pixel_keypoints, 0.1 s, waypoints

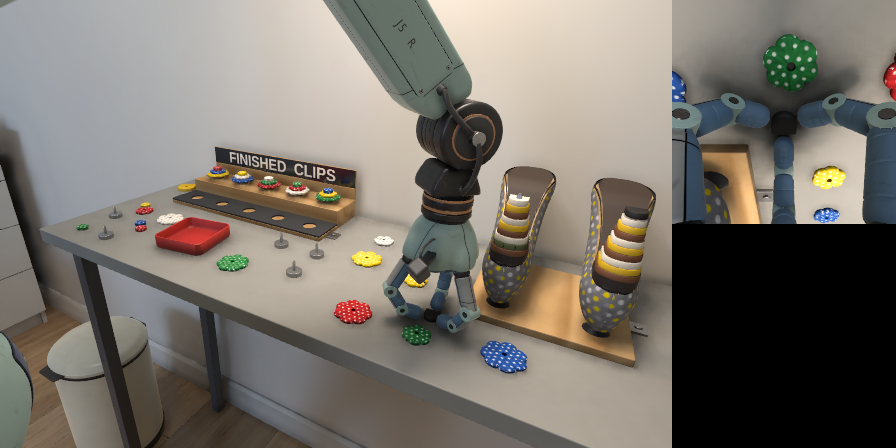R 130 127 554, -2 92 39, -51 -35 79, 27, tips 0 -22 132, 18 10 132, -19 11 132. Base. Camera 1136, 2 -92 -40

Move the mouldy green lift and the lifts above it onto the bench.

R605510495612650481578613508t500489501i510506501m490506501 B500500500
